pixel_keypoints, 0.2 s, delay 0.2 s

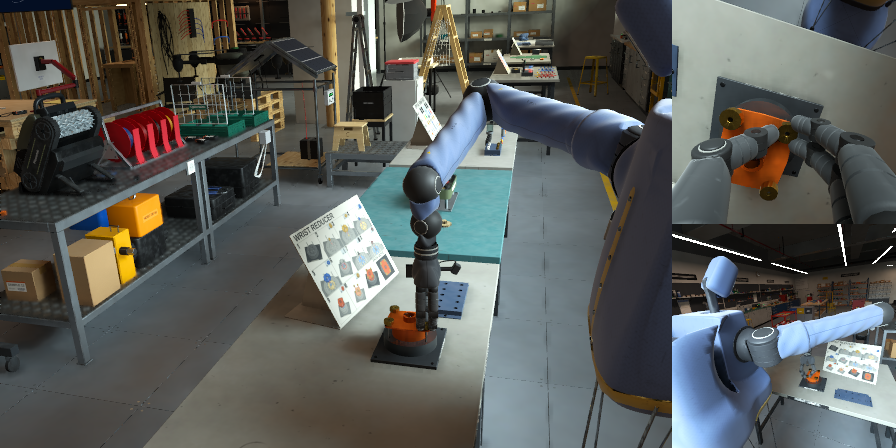R 230 245 1579, 4 94 33, -9 33 -94, 13, tips 0 -18 176, 15 18 178, -15 17 178. Base. Camera 871, -5 -94 -33

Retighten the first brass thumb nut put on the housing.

R588577500587635503588647497t500494500i500505500m500505500 B500500500
